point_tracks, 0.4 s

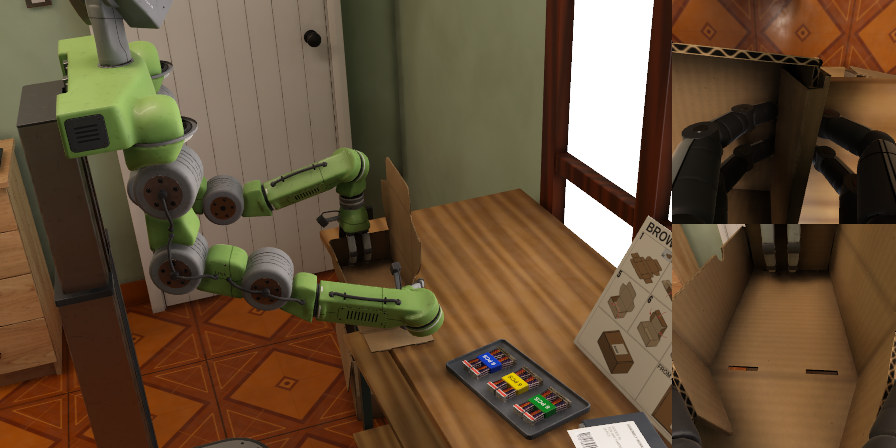R 112 167 1891, -22 -3 98, 96 -20 21, 126, tips 18 -89 137, 18 87 139, -18 80 142, -18 -82 141. L 51 85 2086, 8 88 46, -27 -43 86, 15, tips 18 19 145, 18 -12 144, -18 -15 144, -18 18 145. Base. Camera 1842, -8 -88 -46
0: (400.0, 303.3, 1.774)
1: (353.6, 303.8, 1.876)
2: (414.7, 289.9, 1.906)
3: (0.018, -0.089, 0.137)
4: (0.018, 0.087, 0.139)
5: (-0.018, 0.080, 0.142)
6: (-0.018, -0.082, 0.141)
10: (352.0, 214.5, 2.031)
11: (353.5, 254.0, 2.102)
12: (357.6, 260.5, 2.071)
13: (0.018, 0.019, 0.145)
14: (0.018, -0.012, 0.144)
15: (-0.018, -0.015, 0.144)
16: (-0.018, 0.018, 0.145)
base: (0.000, 0.000, 0.000)

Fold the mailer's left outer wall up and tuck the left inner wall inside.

0: (400.1, 303.3, 1.774)
1: (353.7, 303.8, 1.876)
2: (414.8, 289.9, 1.907)
3: (0.018, -0.088, 0.138)
4: (0.018, 0.086, 0.139)
5: (-0.018, 0.081, 0.142)
10: (350.0, 209.7, 2.026)
11: (353.4, 246.8, 2.107)
12: (358.7, 257.6, 2.057)
13: (0.018, 0.027, 0.147)
14: (0.018, -0.027, 0.146)
15: (-0.018, -0.028, 0.147)
16: (-0.018, 0.026, 0.147)
